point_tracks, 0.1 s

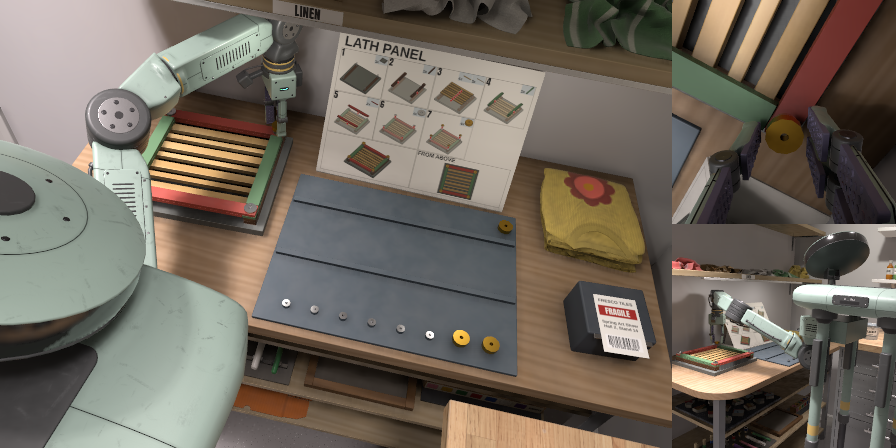R -127 -225 1205, -8 63 77, -33 -75 57, 37. Base. Camera 1682, 8 -63 -77
0: (277.5, 75.6, 1.112)
1: (280.9, 129.5, 1.188)
2: (273.9, 112.8, 1.221)
base: (0.000, 0.000, 0.000)

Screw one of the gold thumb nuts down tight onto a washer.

0: (277.5, 75.5, 1.112)
1: (279.7, 126.6, 1.194)
2: (275.0, 115.4, 1.216)
